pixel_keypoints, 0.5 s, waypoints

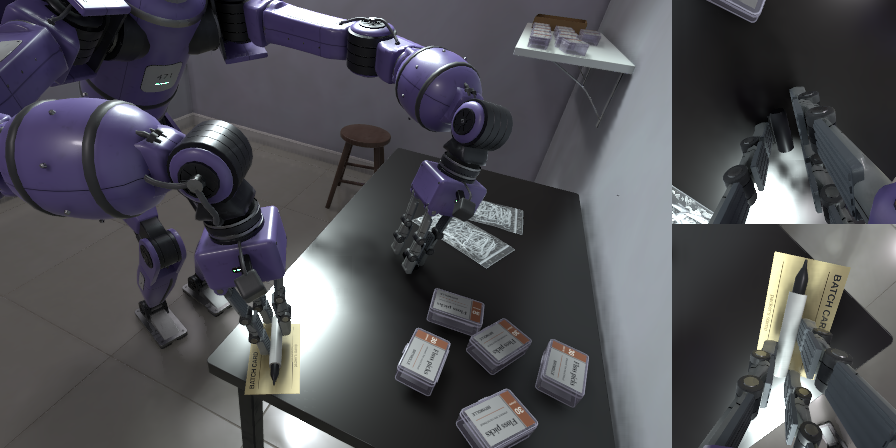R -86 136 541, 16 80 57, -98 18 3, 15. L 141 53 713, -32 82 48, -92 -13 -38, 26. Camera 455, 9 -82 -56

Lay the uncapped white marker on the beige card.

R412556507453649506421656507 L605458500565540500586544500
